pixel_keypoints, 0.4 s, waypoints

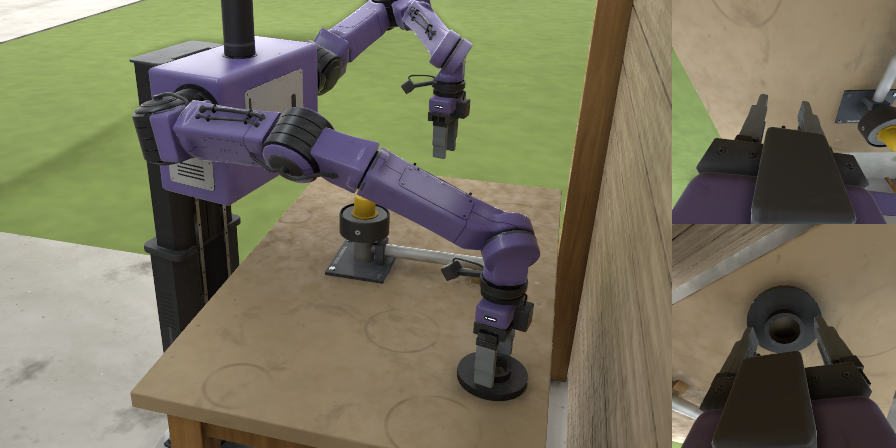R 247 215 1117, 0 90 44, -49 39 -78, 82. L 237 -165 1568, 0 89 45, -49 39 -78, 45. Base. Camera 1583, 0 -90 -44

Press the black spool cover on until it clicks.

R662611503665683502645734502 L610307500 B500500500
